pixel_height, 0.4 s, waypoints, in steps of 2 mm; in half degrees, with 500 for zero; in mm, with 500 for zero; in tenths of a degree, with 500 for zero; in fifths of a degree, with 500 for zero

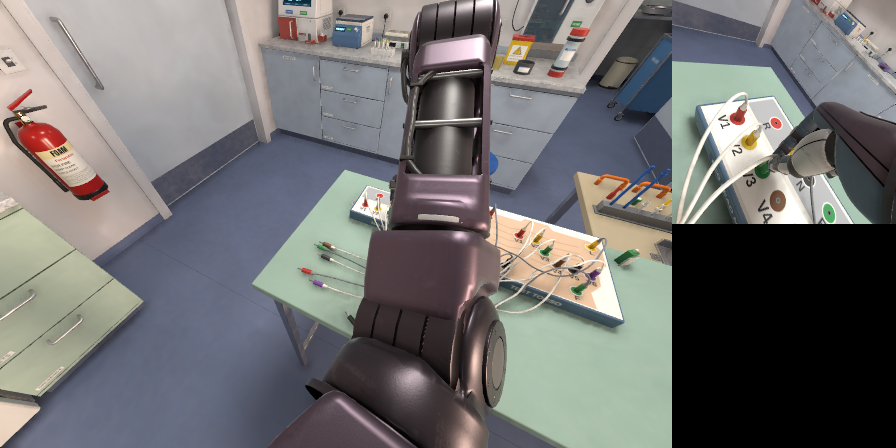R 163 481 526, -14 99 -1, -9 -1 100, 0, tips 12 32 106, 14 43 105, 6 37 59, -8 34 52, -18 33 47. Base. Head -56 48. Camera 1412, 0 74 67, 100 0 0

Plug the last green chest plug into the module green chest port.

R392202463500500501510t501492499i498512500m500500503r500499503l500499503 B500500500 E503500
